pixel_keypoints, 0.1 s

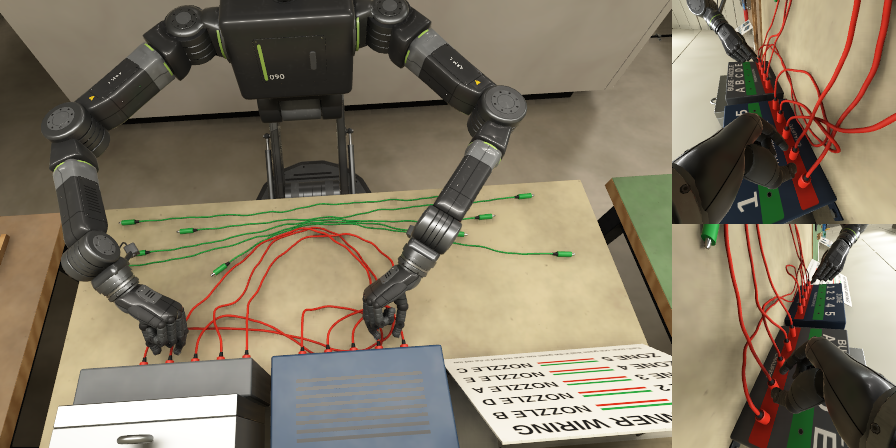R -326 239 802, 0 96 28, 100 0 -2, 13, tips 15 28 125, 16 66 126, 6 44 73, -10 40 66, -22 39 59. L 98 209 806, 10 97 21, 99 -11 4, 11, tips 15 -28 124, 16 -65 125, 6 -43 74, -10 -40 66, -22 -39 60. Base. Camera 887, -2 -47 -88

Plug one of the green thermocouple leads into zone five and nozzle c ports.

R331576506328660505342662504t500500500i500500500m500500500r500500500l500500500 L554545512573629509555636505t500500500i500500500m500500500r500500500l500501500 B500500500
